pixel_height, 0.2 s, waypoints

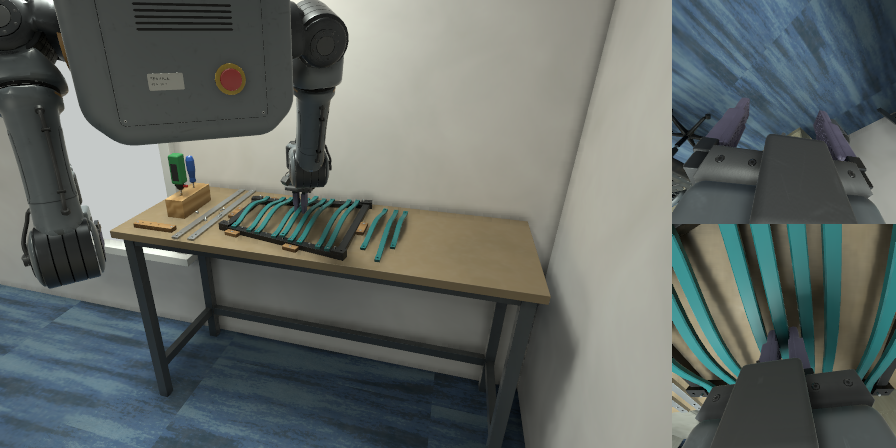R -123 587 1378, 0 100 0, 96 0 -27, 16. L -622 509 888, 0 100 0, 93 0 38, 94. Base. Camera 641, 0 42 91, 100 0 0

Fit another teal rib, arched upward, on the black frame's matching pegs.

R299208054500500500484 L077256133 B500500500
